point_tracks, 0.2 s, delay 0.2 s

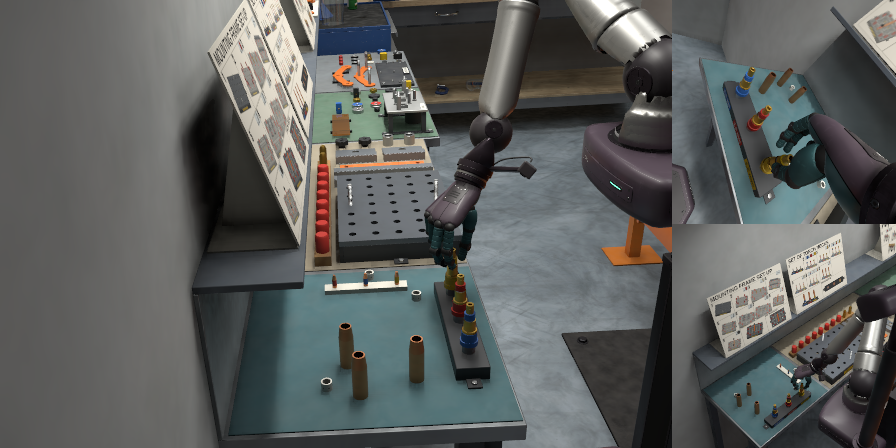R 218 62 1297, 6 90 44, -75 33 -57, 23, tips 15 28 124, 24 66 125, 6 66 125, -10 40 66, -22 39 59. Base. Camera 753, -6 -89 -45
0: (454.9, 197.1, 1.244)
1: (461.6, 252.7, 1.309)
2: (446.5, 261.1, 1.285)
3: (0.015, 0.028, 0.124)
4: (0.024, 0.066, 0.125)
5: (0.006, 0.066, 0.125)
6: (-0.010, 0.040, 0.066)
7: (-0.022, 0.039, 0.059)
base: (0.000, 0.000, 0.000)

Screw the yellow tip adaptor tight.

0: (453.3, 195.2, 1.252)
1: (451.6, 249.0, 1.324)
2: (452.7, 260.2, 1.286)
4: (0.024, 0.065, 0.125)
5: (0.007, 0.066, 0.125)
6: (-0.010, 0.040, 0.065)
7: (-0.021, 0.039, 0.059)
